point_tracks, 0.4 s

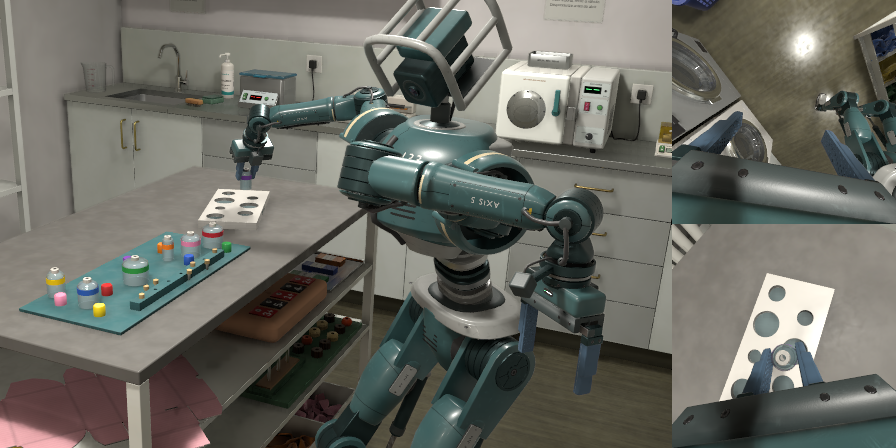R -257 -141 2239, -26 67 69, 88 -12 45, 32. L 292 187 1058, -4 95 32, -39 -31 87, 110. Base. Camera 706, 4 -95 -32
0: (252.7, 142.4, 2.156)
1: (236.1, 174.5, 2.227)
2: (253.0, 172.8, 2.251)
10: (563.9, 279.5, 1.020)
11: (523.4, 340.7, 1.114)
12: (584.2, 385.5, 1.001)
base: (0.000, 0.000, 0.000)

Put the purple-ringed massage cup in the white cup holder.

0: (260.8, 145.5, 2.209)
1: (247.9, 176.0, 2.288)
2: (260.7, 175.1, 2.302)
10: (563.8, 279.5, 1.020)
11: (523.4, 340.8, 1.114)
12: (584.2, 385.5, 1.001)
